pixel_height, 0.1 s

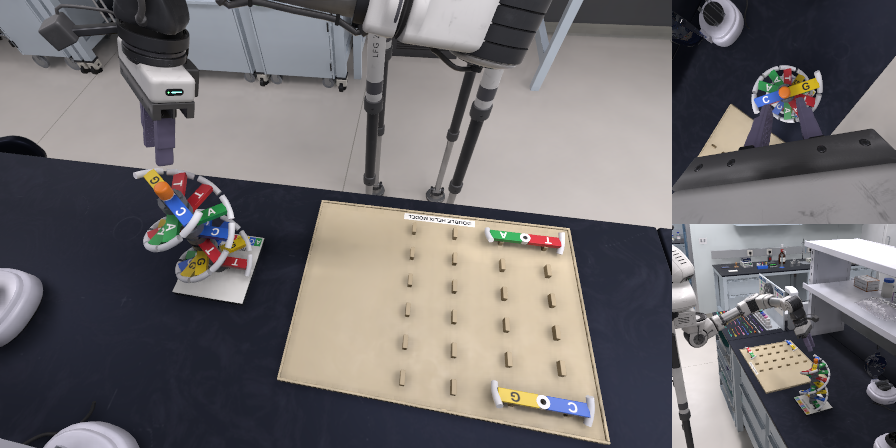R -258 330 341, -35 90 -25, -60 -1 80, 34. Base. Camera 668, -5 84 53, 100 6 0

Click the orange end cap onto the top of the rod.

R156126365500500500500
